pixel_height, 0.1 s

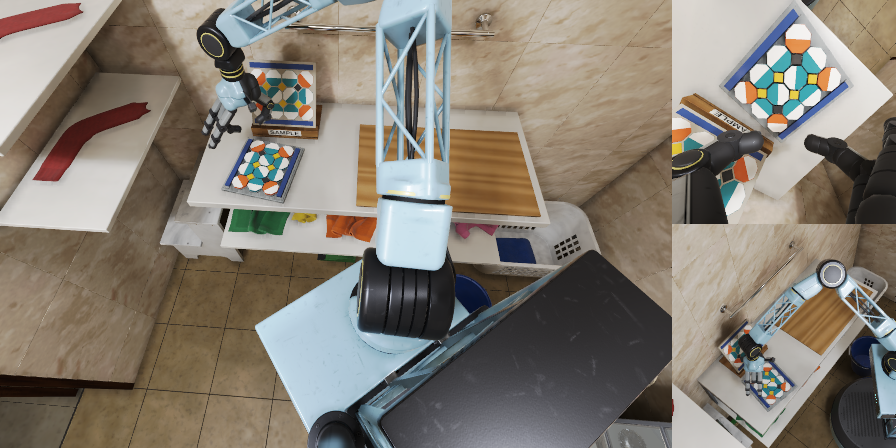R -266 697 728, -1 100 1, -86 -1 -51, 49, tips 0 -37 159, 30 124 157, 0 35 162, -30 124 157. Camera 854, 0 88 48, 100 0 0

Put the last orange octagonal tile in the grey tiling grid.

R247121178499501498501t500500500i500500500m500500500r500500500
